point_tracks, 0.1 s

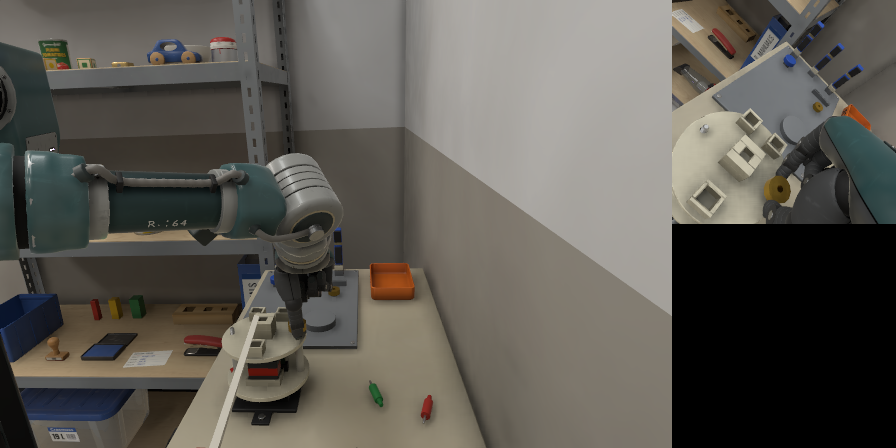R -53 134 556, 5 95 29, -11 -29 95, 12, tips 15 27 124, 16 63 125, 7 44 65, -10 42 56, -22 42 51. Base. Camera 397, -4 -95 -30
0: (288.8, 238.0, 0.521)
1: (296.4, 326.5, 0.541)
2: (295.9, 314.5, 0.571)
3: (0.015, 0.027, 0.124)
4: (0.016, 0.063, 0.125)
5: (0.007, 0.044, 0.065)
6: (-0.010, 0.042, 0.056)
7: (-0.022, 0.042, 0.051)
base: (0.000, 0.000, 0.000)

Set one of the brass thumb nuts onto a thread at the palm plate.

0: (288.8, 238.7, 0.521)
1: (296.3, 328.1, 0.538)
2: (295.8, 314.2, 0.574)
3: (0.008, 0.024, 0.124)
4: (0.022, 0.066, 0.125)
5: (0.007, 0.044, 0.067)
6: (-0.010, 0.042, 0.058)
7: (-0.022, 0.041, 0.053)
